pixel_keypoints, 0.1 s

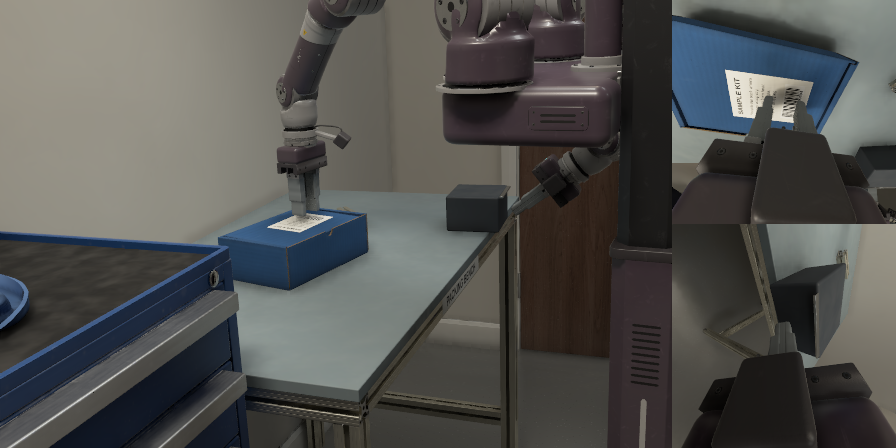R 383 -34 1742, -70 56 44, -62 -79 2, 0. L -59 -33 1607, 6 96 26, 58 -25 78, 32. Base. Camera 1266, -6 -96 -26

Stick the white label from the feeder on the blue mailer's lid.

R717422505674478505669467505 L456361481476447491447464471 B500500500
